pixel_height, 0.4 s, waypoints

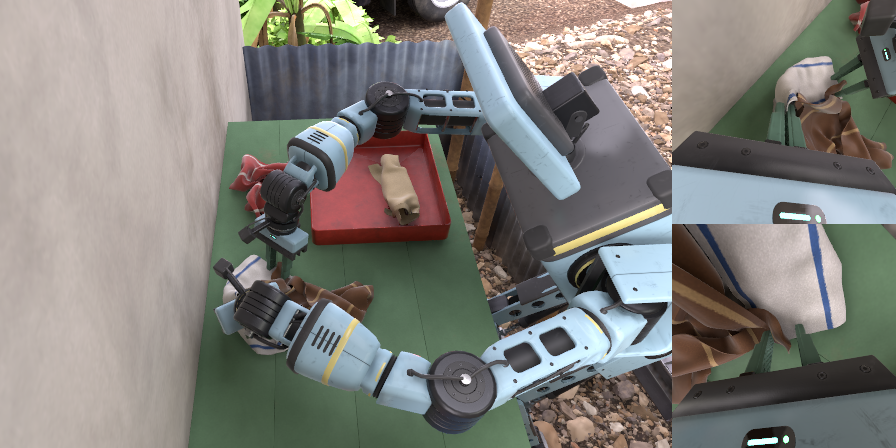R -127 958 754, -12 98 -15, -78 0 63, 32. L -180 869 593, -33 76 55, 86 0 52, 2. Base. Camera 974, 0 73 68, 100 0 0

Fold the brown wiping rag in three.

R275267014500500500508 L239305105500500500501 B500500500
